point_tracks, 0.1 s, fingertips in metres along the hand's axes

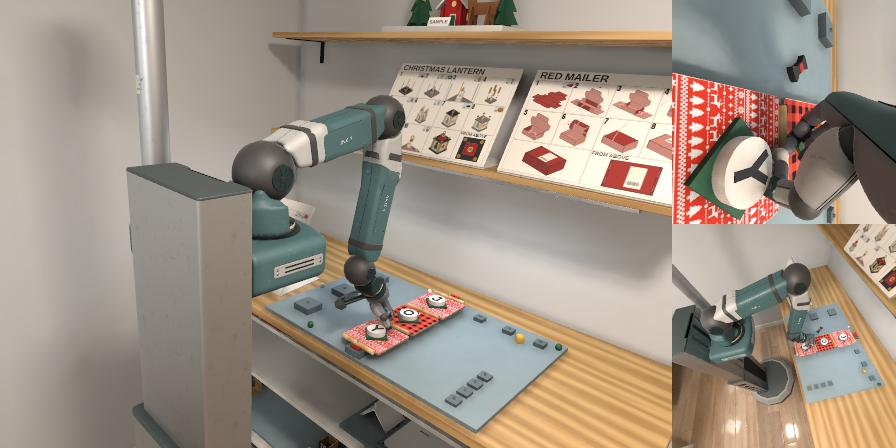R 147 275 1332, 44 89 13, 12 -21 97, 2, tips 17 34 106, 18 58 108, 7 44 67. Base. Camera 1582, 5 -95 -30
0: (371.1, 287.2, 1.316)
1: (390.4, 328.3, 1.321)
2: (390.5, 324.8, 1.343)
3 thumb: (0.017, 0.034, 0.106)
4 index: (0.018, 0.058, 0.108)
5 middle: (0.007, 0.044, 0.067)
base: (0.000, 0.000, 0.000)

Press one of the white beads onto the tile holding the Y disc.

0: (371.2, 287.4, 1.316)
1: (390.5, 328.8, 1.319)
2: (390.7, 324.8, 1.345)
3 thumb: (0.017, 0.029, 0.107)
4 index: (0.018, 0.061, 0.108)
5 middle: (0.007, 0.043, 0.068)
